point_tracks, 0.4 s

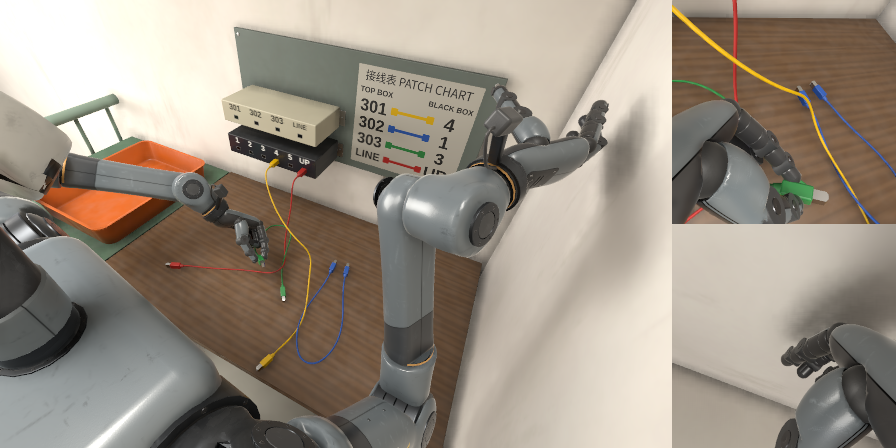R 267 -149 405, 24 -82 52, 97 26 -4, 96, tips 17 -13 122, 29 106 123, 6 107 125, -18 107 121. L -192 78 793, 36 93 -4, -52 16 -84, 1, tips 16 -32 123, 24 -55 125, 6 -45 63, -14 -43 57. Base. Camera 733, 5 -73 -68
0: (557.1, 175.4, 0.342)
1: (500.3, 94.1, 0.407)
2: (590.9, 116.3, 0.402)
3: (0.017, -0.013, 0.122)
4: (0.029, 0.106, 0.123)
5: (0.006, 0.107, 0.125)
6: (-0.018, 0.107, 0.121)
10: (241.0, 209.5, 0.798)
11: (254.8, 255.4, 0.784)
12: (261.0, 253.2, 0.802)
13: (0.016, -0.032, 0.123)
14: (0.024, -0.055, 0.125)
15: (0.006, -0.045, 0.063)
16: (-0.014, -0.043, 0.057)
base: (0.000, 0.000, 0.000)

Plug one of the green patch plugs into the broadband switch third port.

0: (557.1, 175.3, 0.342)
1: (500.2, 94.1, 0.407)
2: (590.9, 116.3, 0.402)
10: (225.4, 184.0, 0.800)
11: (248.2, 221.6, 0.766)
12: (252.5, 222.1, 0.785)
13: (0.019, -0.046, 0.119)
14: (0.023, -0.041, 0.118)
16: (-0.013, -0.043, 0.057)
